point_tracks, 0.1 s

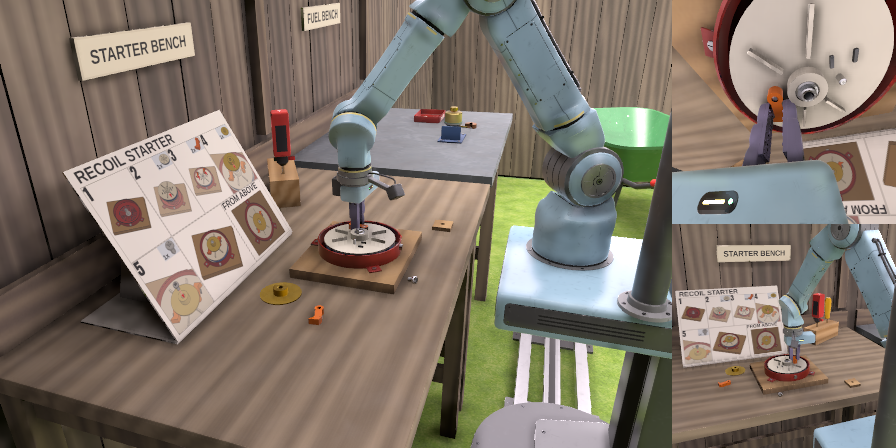R 40 -2 1083, 4 91 41, -43 39 -82, 13. Base. Camera 1351, -3 -91 -41
0: (353.7, 164.5, 1.034)
1: (358.5, 219.0, 1.096)
2: (352.0, 225.4, 1.070)
base: (0.000, 0.000, 0.000)

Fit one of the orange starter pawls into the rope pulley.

0: (353.7, 164.9, 1.034)
1: (359.8, 218.2, 1.102)
2: (350.8, 227.1, 1.065)
